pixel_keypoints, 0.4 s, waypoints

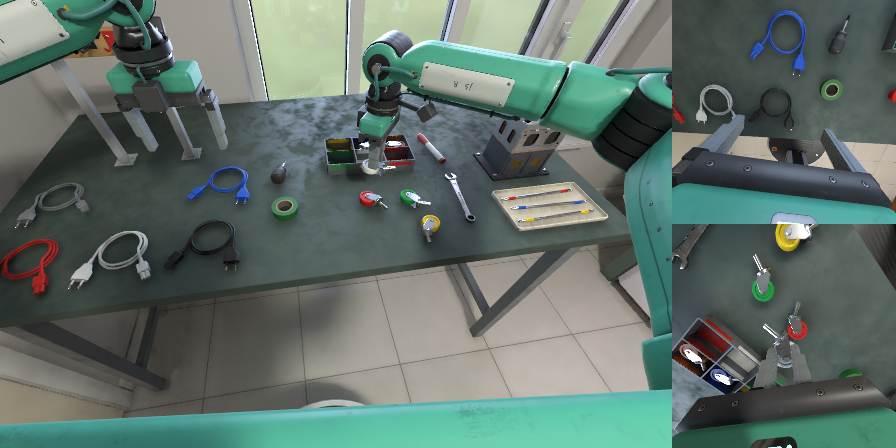R 89 -144 644, 0 65 76, -46 68 -58, 20. L -255 -141 490, 0 64 77, 100 -3 3, 110. Camera 512, 0 -64 -77

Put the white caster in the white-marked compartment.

R539302596534369581534382586 L317265501
